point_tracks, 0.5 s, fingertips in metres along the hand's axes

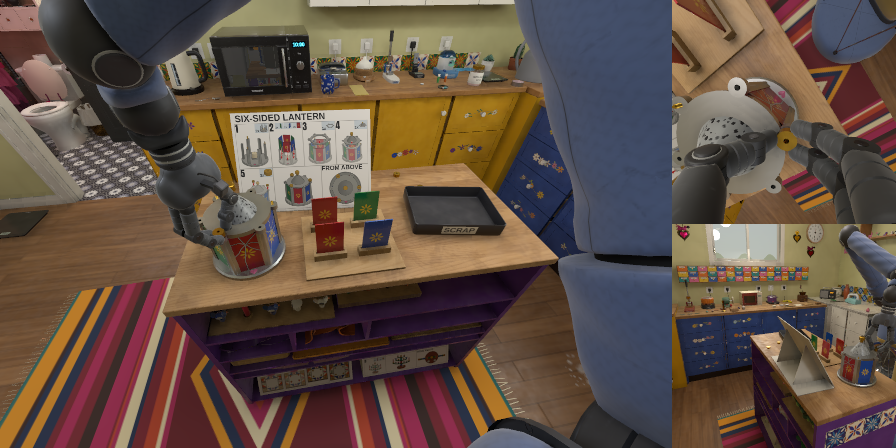R -250 11 556, 3 65 76, -48 68 -56, 12, tips 0 -18 176, 15 17 177, -15 16 177. Camera 554, 0 -73 -68
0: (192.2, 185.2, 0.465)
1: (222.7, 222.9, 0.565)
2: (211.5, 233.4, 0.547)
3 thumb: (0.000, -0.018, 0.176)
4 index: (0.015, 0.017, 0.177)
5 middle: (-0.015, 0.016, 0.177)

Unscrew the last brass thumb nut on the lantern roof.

0: (190.3, 184.9, 0.464)
1: (214.8, 224.5, 0.561)
2: (216.6, 230.9, 0.549)
3 thumb: (0.000, -0.011, 0.174)
4 index: (0.015, 0.012, 0.176)
5 middle: (-0.015, 0.013, 0.177)
